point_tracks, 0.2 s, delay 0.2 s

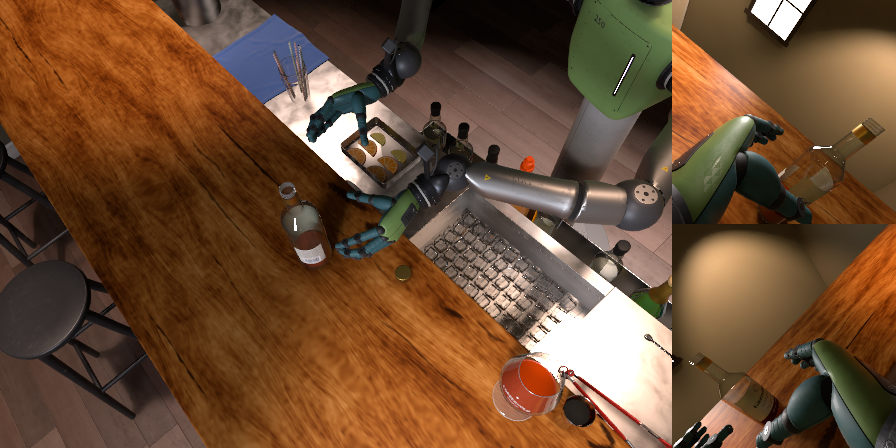R 3 -182 1060, -20 96 -17, -96 -16 23, 96, tips 15 -12 123, 21 106 124, 4 106 125, -13 107 122, -28 104 102. L 23 -7 987, -90 3 43, 18 -88 44, 96, tips 15 12 123, 21 -106 124, 4 -106 125, -13 -107 122, -28 -104 102. Camera 1040, -14 -45 -88
0: (348.1, 83.7, 1.081)
1: (363.6, 139.6, 1.046)
2: (310.4, 132.8, 1.073)
3: (0.015, -0.012, 0.123)
4: (0.021, 0.106, 0.124)
5: (0.004, 0.106, 0.125)
6: (-0.013, 0.107, 0.122)
7: (-0.028, 0.104, 0.102)
10: (405.8, 217.4, 0.936)
11: (351.5, 194.2, 1.013)
12: (341.5, 246.4, 0.962)
13: (0.015, 0.012, 0.123)
14: (0.021, -0.106, 0.124)
15: (0.004, -0.106, 0.125)
16: (-0.013, -0.107, 0.122)
17: (-0.028, -0.104, 0.102)

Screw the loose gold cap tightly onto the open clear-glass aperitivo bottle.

0: (348.1, 83.8, 1.081)
1: (363.6, 139.6, 1.046)
2: (310.4, 132.8, 1.073)
10: (398.0, 217.9, 0.939)
11: (344.5, 194.8, 1.016)
12: (334.2, 246.8, 0.965)
